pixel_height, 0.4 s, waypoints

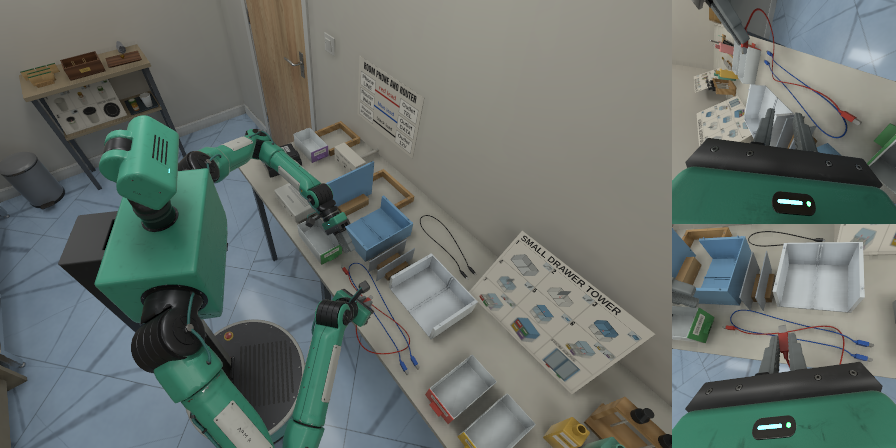R 74 1004 509, 47 71 53, 75 0 -66, 13. L 27 1014 719, 47 58 -67, -42 81 40, 28. Base. Camera 1190, -1 77 63, 100 2 0

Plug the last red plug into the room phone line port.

R365301186500500500487 L345249166499486520504
